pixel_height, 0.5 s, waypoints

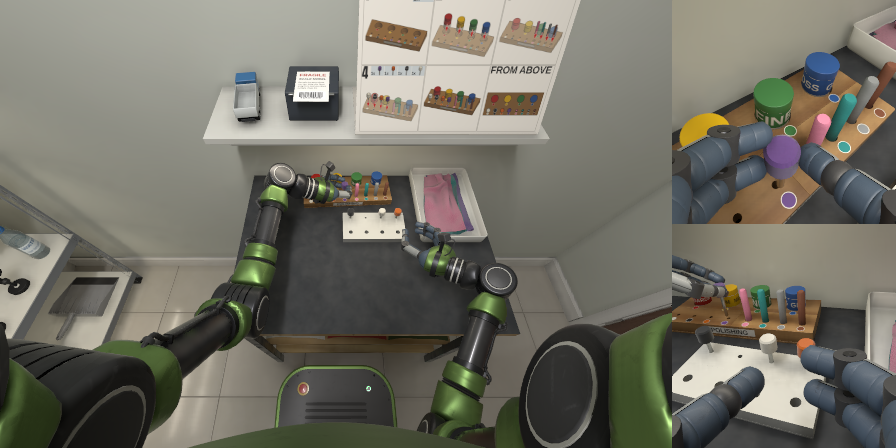R 213 661 398, -32 31 89, 94 0 34, 22, tips 0 -21 146, 12 19 147, -12 19 147. L 25 695 592, 56 56 61, 74 0 -67, 16, tips 0 17 145, 12 -16 147, -12 -17 147. Base. Head 0 57. Camera 787, 0 84 54, 100 0 0

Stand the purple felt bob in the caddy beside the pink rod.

R412230126500500500501t500500500i500500500m500500500 L343185089501499500487t500495499i500504499m500505498 B500500500
